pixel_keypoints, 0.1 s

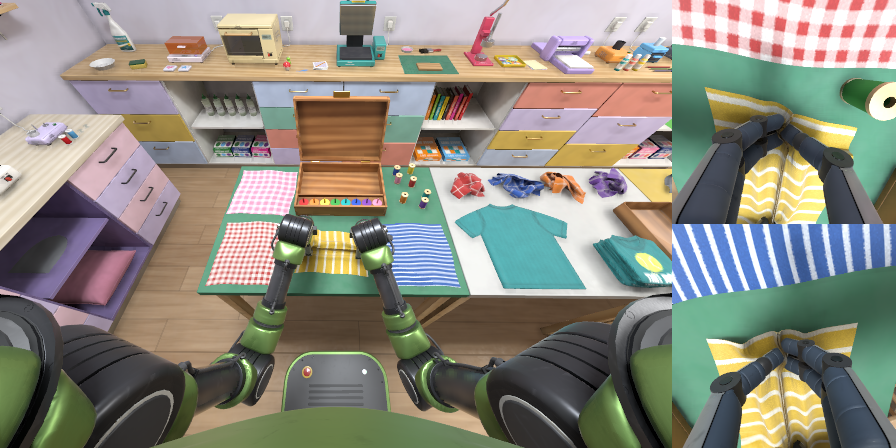R 88 99 803, 0 57 82, -8 82 -57, 0, tips 0 -8 146, 12 5 147, -12 6 147. L -101 86 812, 0 57 82, 2 -82 57, 0, tips 0 5 146, 12 -8 147, -12 -7 147. Base. Head 0 55. Camera 1533, 0 -57 -82

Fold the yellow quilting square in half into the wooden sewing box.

R528514502524538502524545502t500533476i500474484m500472483 L467507501471531500470539500t500465475i500527485m500527485 B500500500 E500500
